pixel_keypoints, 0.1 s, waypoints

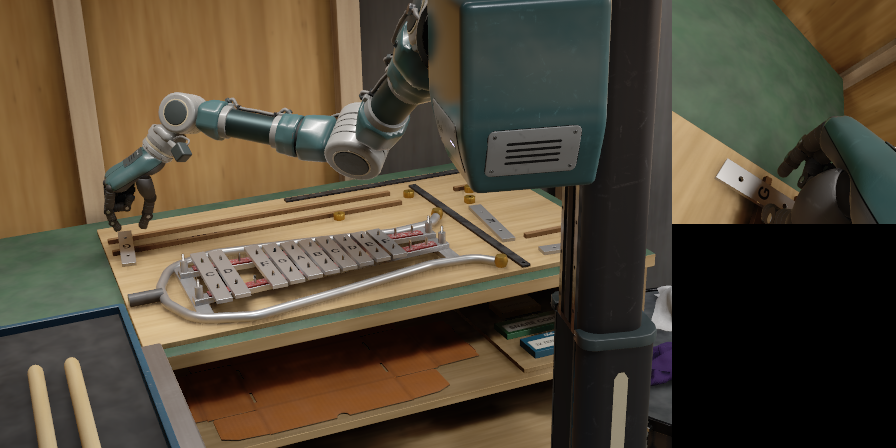R -364 -2 1749, -4 88 48, -97 9 -25, 16, tips 15 25 124, 15 69 126, 6 43 74, -10 40 66, -21 39 59. Base. Camera 692, -5 -93 -37

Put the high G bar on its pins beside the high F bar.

R287417506301509504277511503t500499500i500500499m500500500r500500500l499500500 B499500500
